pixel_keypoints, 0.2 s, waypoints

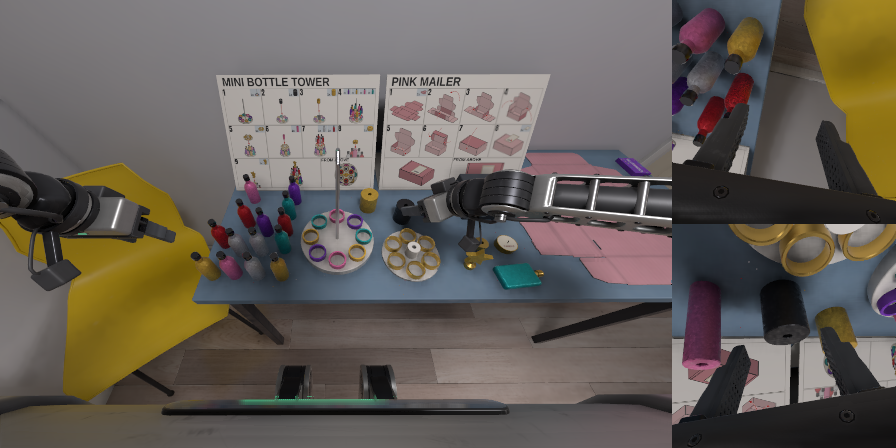R 200 -44 542, -29 1 96, -89 37 -27, 63. L -341 22 409, 0 30 95, -100 0 0, 60. Base. Head 0 53. Camera 490, 0 -61 -80

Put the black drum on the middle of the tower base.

R604466586583465567557482570 L239482496291516497334516496 B500500500
